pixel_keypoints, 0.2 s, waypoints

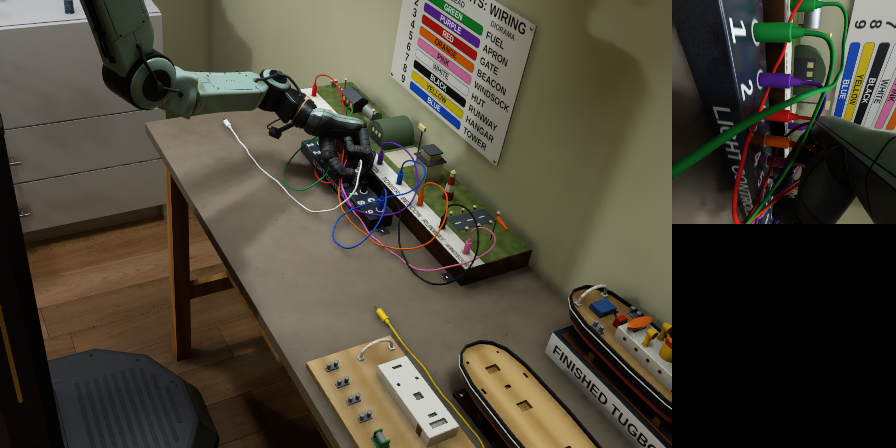R 49 -100 1575, 37 91 -20, 89 -28 37, 0, tips 20 44 128, 24 67 132, 8 54 76, -13 51 68. Base. Camera 916, 10 -79 -60

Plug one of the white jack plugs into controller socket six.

R500356500515434502525430504t505518490i504482488m500500500r500500500
